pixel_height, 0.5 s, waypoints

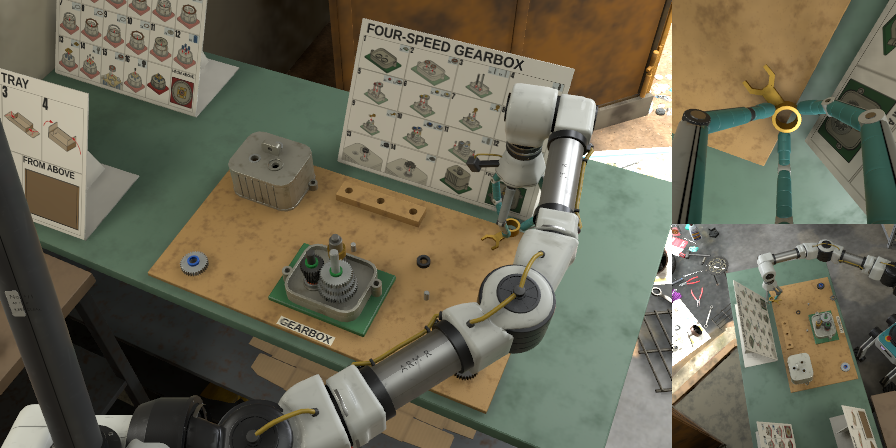R 255 1129 921, 0 100 0, 53 0 85, 30, tips 0 -18 200, 20 12 200, -20 12 200. Base. Camera 1157, -5 77 64, 100 7 0

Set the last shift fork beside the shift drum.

R509221039500500500482t500521492i476485490m525486490 B500500500
